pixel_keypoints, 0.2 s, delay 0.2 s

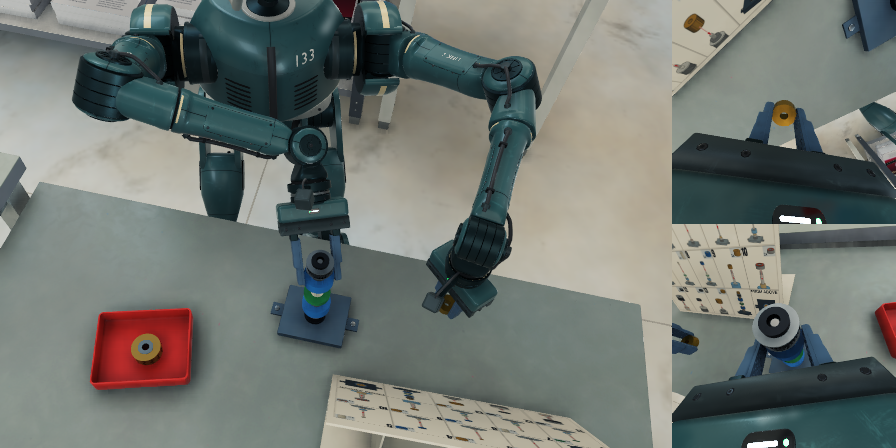R -28 82 973, 10 98 14, -98 12 -15, 49. L 191 135 1024, -6 52 85, -55 -73 41, 29. Base. Camera 1037, 7 -53 -84

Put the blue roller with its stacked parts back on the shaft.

R474472513500575512463583514 L627567500603602498617629501 B500500500
